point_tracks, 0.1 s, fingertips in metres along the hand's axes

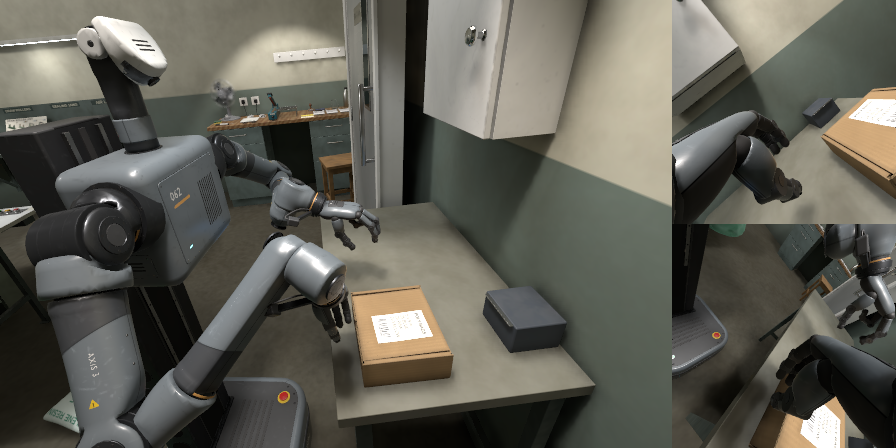R -3 215 635, 26 89 37, -9 -36 93, 20, tips 17 29 124, 25 65 125, 6 65 124, -14 65 121. L 69 43 811, 50 79 35, -86 38 35, 50, tips 16 -13 124, 27 -80 124, 6 -80 125, -13 -40 66. Base. Camera 589, -8 -88 -47
0: (317.1, 279.8, 0.590)
1: (334.5, 334.5, 0.616)
2: (332.7, 321.4, 0.653)
3 thumb: (0.017, 0.029, 0.124)
4 index: (0.025, 0.065, 0.125)
5 middle: (0.006, 0.065, 0.124)
6 ring: (-0.014, 0.065, 0.121)
10: (339.0, 202.2, 0.769)
11: (349.8, 244.3, 0.823)
12: (373.5, 234.6, 0.799)
13 thumb: (0.016, -0.013, 0.124)
14 index: (0.027, -0.080, 0.124)
15 middle: (0.006, -0.080, 0.125)
16 ring: (-0.013, -0.040, 0.066)
base: (0.000, 0.000, 0.000)

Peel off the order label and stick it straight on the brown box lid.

0: (328.3, 279.3, 0.546)
1: (343.1, 339.0, 0.575)
2: (341.6, 319.3, 0.621)
3 thumb: (0.017, 0.021, 0.124)
4 index: (0.026, 0.073, 0.125)
5 middle: (0.006, 0.073, 0.124)
6 ring: (-0.015, 0.073, 0.121)
10: (339.2, 202.3, 0.768)
11: (349.9, 244.4, 0.823)
12: (373.7, 234.7, 0.799)
14 index: (0.026, -0.080, 0.124)
15 middle: (0.006, -0.079, 0.125)
